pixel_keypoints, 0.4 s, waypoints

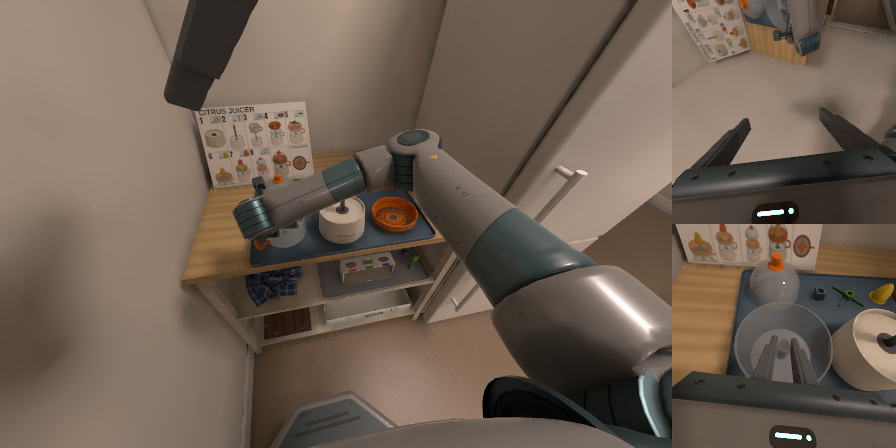R -167 -12 706, -3 -1 100, 100 -2 3, 24. L -136 -170 189, -69 31 65, 26 95 -17, 128. Base. Head -12 45. Camera 566, 0 -70 -71

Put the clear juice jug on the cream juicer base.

R440458415437468422447466431 L392060496351310498328120498 B500500500
